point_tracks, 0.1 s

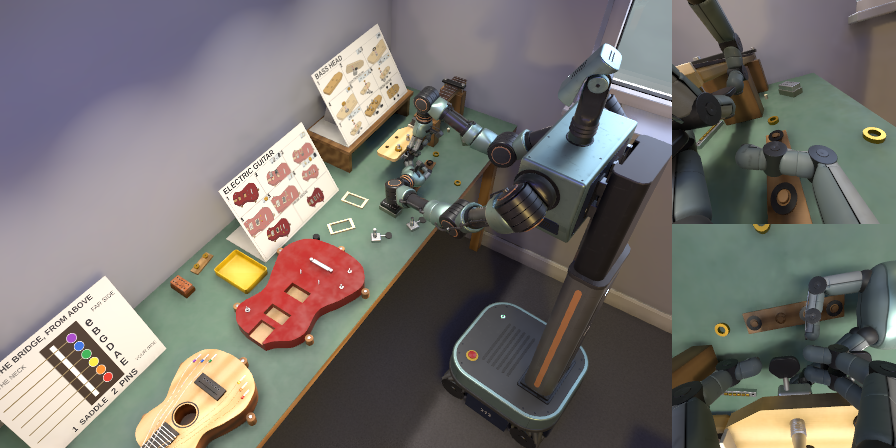R 316 -278 2095, 2 64 77, -62 61 -49, 40, tips 0 -30 130, 12 26 130, -12 28 131. L 348 -226 2108, 60 -48 64, 74 63 -23, 55, tips 0 -28 107, 12 -100 131, -12 -100 131. Base. Camera 1497, -6 -67 -74
0: (422.3, 124.2, 2.002)
1: (423.5, 144.6, 2.110)
2: (414.7, 153.4, 2.080)
3: (0.000, -0.030, 0.130)
4: (0.012, 0.026, 0.130)
5: (-0.012, 0.028, 0.131)
10: (410.8, 176.8, 2.031)
11: (434.9, 169.3, 2.099)
12: (419.3, 157.3, 2.116)
13: (0.000, -0.028, 0.107)
14: (0.012, -0.100, 0.131)
15: (-0.012, -0.100, 0.131)
base: (0.000, 0.000, 0.000)

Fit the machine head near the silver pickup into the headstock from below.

0: (422.2, 124.2, 2.002)
1: (423.6, 144.5, 2.110)
2: (414.6, 153.5, 2.079)
3: (0.000, -0.029, 0.130)
4: (0.012, 0.029, 0.131)
5: (-0.012, 0.029, 0.131)
10: (410.8, 176.7, 2.030)
11: (434.9, 169.3, 2.099)
12: (419.2, 157.1, 2.116)
14: (0.012, -0.106, 0.126)
